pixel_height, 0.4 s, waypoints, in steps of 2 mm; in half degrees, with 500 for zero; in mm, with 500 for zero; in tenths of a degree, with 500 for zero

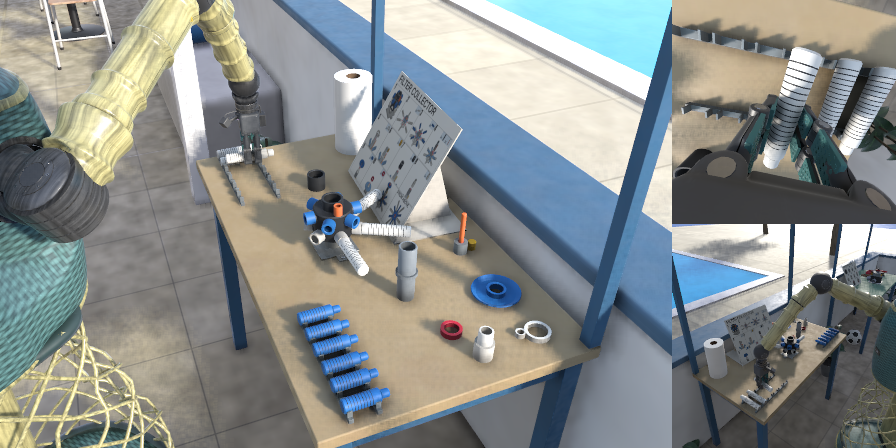R -266 905 1680, 0 100 0, -27 0 96, 27. Base. Camera 1775, -1 57 82, 100 2 0

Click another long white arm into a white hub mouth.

R271161443500562500473 B500500500
